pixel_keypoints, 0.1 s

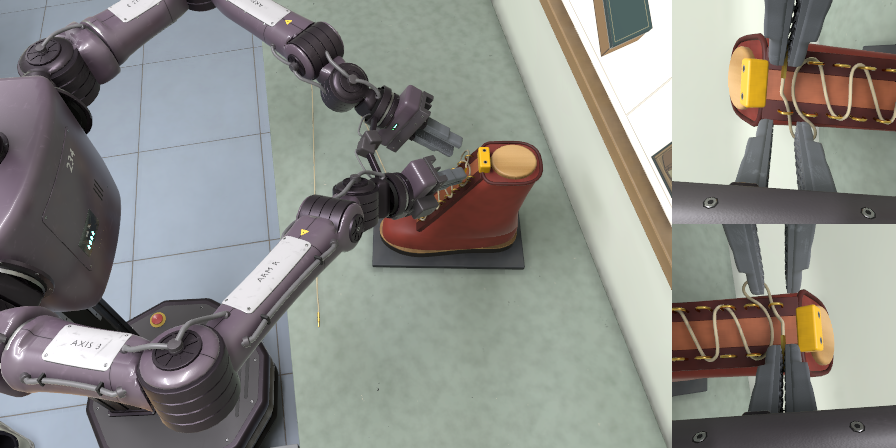R 199 -79 1003, 82 -24 52, 37 -47 -80, 2. L 197 -136 1037, 88 41 23, -42 44 79, 16. Base. Camera 1103, -8 -51 -86

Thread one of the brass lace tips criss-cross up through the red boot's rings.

R559458509615433497619424501 L554330499607392494619375494 B500500500
